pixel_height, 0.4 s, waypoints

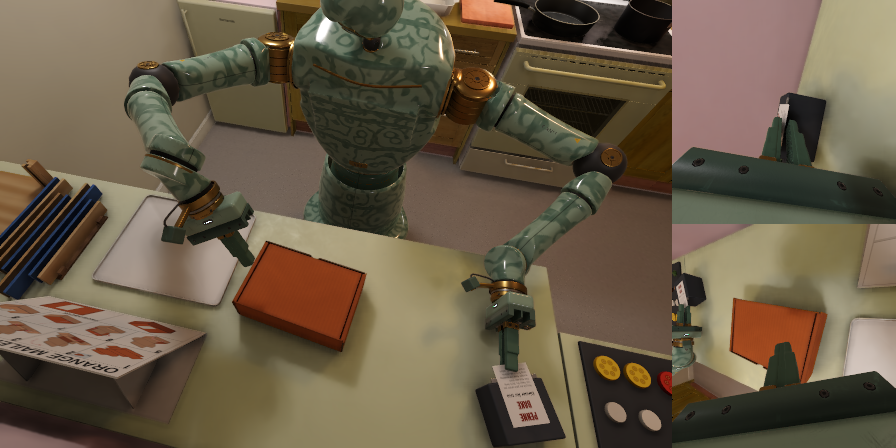R -146 557 306, 43 84 -32, -90 42 -10, 0. L 340 646 144, -23 8 -97, 2 100 7, 9. Base. Camera 711, 3 82 57, 100 -4 0

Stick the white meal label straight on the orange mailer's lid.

R246257154500500500500 L508363064500500500491 B500500500
